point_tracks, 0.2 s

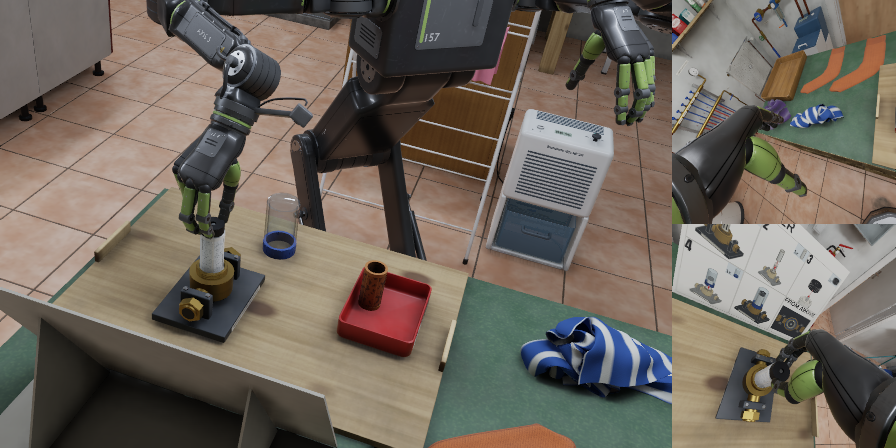R -179 -4 1032, -9 82 57, -53 45 -72, 25, tips 16 28 124, 24 67 126, 6 68 125, -10 42 56, -22 41 51. L 400 -191 1078, -12 81 58, -42 -57 71, 96, tips 15 12 123, 21 -106 124, 4 -106 125, -13 -107 122, -28 -104 102. Base. Camera 777, 12 -81 -57
0: (211.7, 148.8, 0.963)
1: (222.5, 213.9, 1.048)
2: (202.6, 227.5, 1.016)
3: (0.016, 0.028, 0.124)
4: (0.024, 0.067, 0.126)
5: (0.006, 0.068, 0.125)
6: (-0.010, 0.042, 0.056)
7: (-0.022, 0.041, 0.051)
10: (624.8, 22.0, 1.008)
11: (571.4, 82.1, 1.118)
12: (623.5, 115.8, 1.037)
13: (0.015, 0.012, 0.123)
14: (0.021, -0.106, 0.124)
15: (0.004, -0.106, 0.125)
16: (-0.013, -0.107, 0.122)
17: (-0.028, -0.104, 0.102)
base: (0.000, 0.000, 0.000)

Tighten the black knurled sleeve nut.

0: (211.6, 150.1, 0.965)
1: (222.1, 219.4, 1.040)
2: (202.8, 223.7, 1.027)
3: (0.018, 0.047, 0.118)
4: (0.022, 0.054, 0.122)
5: (0.006, 0.057, 0.121)
6: (-0.011, 0.042, 0.057)
7: (-0.021, 0.041, 0.051)
10: (625.0, 22.2, 1.008)
11: (571.6, 82.2, 1.118)
12: (623.7, 115.9, 1.037)
